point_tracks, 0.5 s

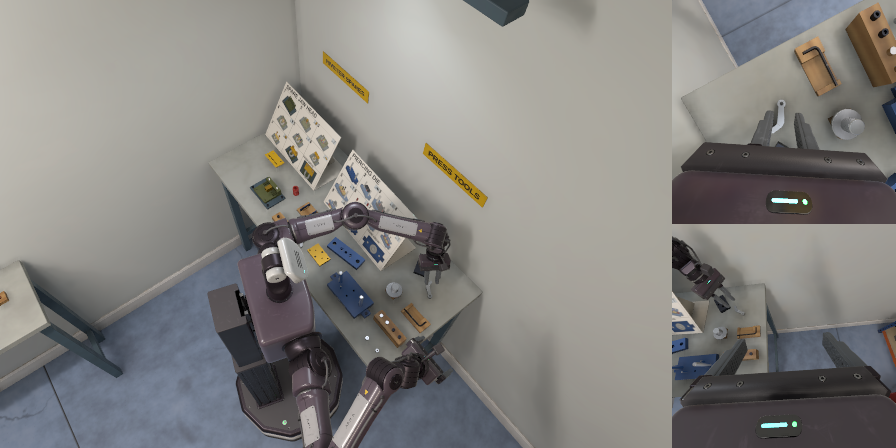R 294 393 1382, 54 3 84, 59 69 -41, 110. L 371 220 1794, 2 81 59, -100 6 -5, 30. Base. Camera 2591, 1 -52 -85
0: (417.8, 363.5, 1.281)
1: (418.9, 337.3, 1.409)
2: (448.6, 372.5, 1.356)
10: (433.9, 256.1, 1.723)
11: (424.4, 280.2, 1.792)
12: (437.1, 279.3, 1.795)
base: (0.000, 0.000, 0.000)

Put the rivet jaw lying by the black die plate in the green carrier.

0: (418.6, 361.5, 1.285)
1: (419.5, 335.7, 1.413)
2: (449.2, 370.8, 1.359)
10: (434.1, 255.2, 1.729)
11: (424.6, 279.3, 1.798)
12: (437.2, 278.5, 1.800)
base: (0.000, 0.000, 0.001)
